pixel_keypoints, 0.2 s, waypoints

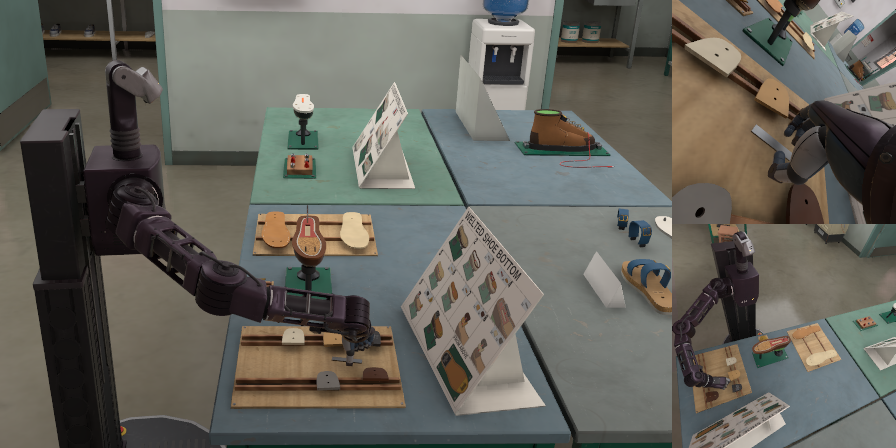R 33 292 1684, -2 90 45, 16 -44 89, 14, tips 14 21 90, 14 58 91, 5 36 63, -8 34 56, -18 33 50. Base. Camera 970, 2 -91 -41

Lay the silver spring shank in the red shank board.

R516635503t500499500i500500500m500500500r500500500l500500500 B500500500
